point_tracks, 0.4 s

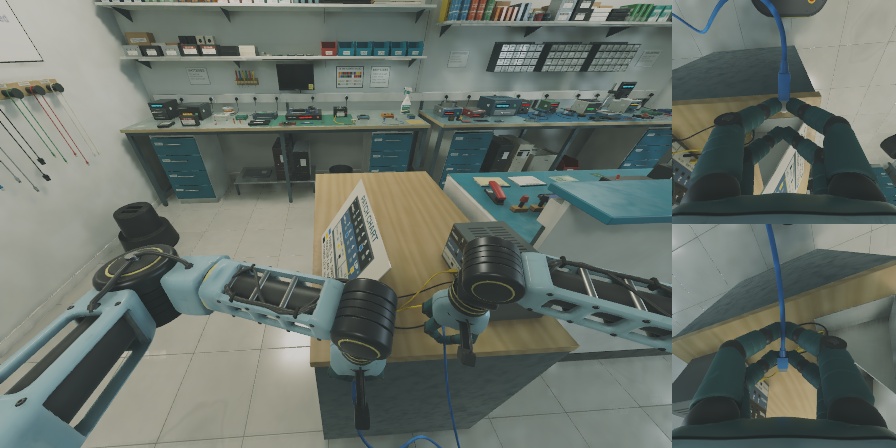R 215 212 463, 5 69 72, -96 -17 22, 0, tips 19 -5 129, 19 3 130, -19 10 130, -19 -13 131. L 33 257 419, 0 69 73, -100 -2 2, 1, tips 18 8 131, 19 -9 130, -19 -6 130, -19 4 130. Base. Camera 1468, 0 -80 -60
0: (462.8, 302.2, 0.376)
1: (447.0, 329.7, 0.460)
2: (436.4, 327.1, 0.465)
3: (0.019, -0.005, 0.129)
4: (0.019, 0.003, 0.130)
5: (-0.019, 0.010, 0.130)
6: (-0.019, -0.013, 0.131)
10: (357.9, 343.7, 0.332)
11: (347.5, 363.4, 0.420)
12: (359.0, 363.8, 0.419)
13: (0.018, 0.008, 0.131)
14: (0.019, -0.009, 0.130)
15: (-0.019, -0.006, 0.130)
16: (-0.019, 0.004, 0.130)
base: (0.000, 0.000, 0.000)

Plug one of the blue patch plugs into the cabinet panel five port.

0: (463.0, 302.3, 0.375)
1: (447.0, 329.8, 0.460)
2: (436.5, 327.1, 0.465)
3: (0.019, 0.024, 0.107)
4: (0.019, -0.038, 0.089)
5: (-0.019, -0.032, 0.092)
6: (-0.019, 0.032, 0.092)
10: (358.0, 343.8, 0.332)
11: (347.8, 363.6, 0.419)
12: (358.8, 363.9, 0.419)
13: (0.018, -0.013, 0.119)
14: (0.018, 0.027, 0.103)
15: (-0.019, 0.026, 0.107)
16: (-0.019, -0.027, 0.106)
base: (0.005, -0.016, 0.014)
